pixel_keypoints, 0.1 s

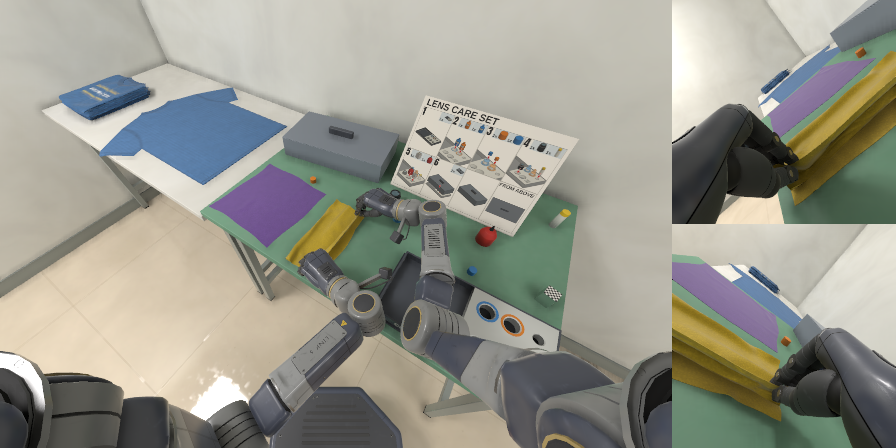R 77 -36 829, -41 27 87, -67 -74 -9, 0, tips 14 44 125, 22 52 126, 4 52 127, -12 49 121, -28 50 109. L -57 113 707, -33 20 92, 53 85 1, 0, tips 15 -39 125, 22 -52 126, 4 -49 126, -12 -49 121, -27 -49 110. Base. Head 0 52. Camera 1498, 0 -62 -78

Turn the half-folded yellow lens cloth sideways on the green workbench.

R546465503527487503523480503t503516495i498489496m501494497r500500500l500500500 L493561503481568503477559503t501481493i498512495m500504498r500501500l500499500 B500500500 E500499
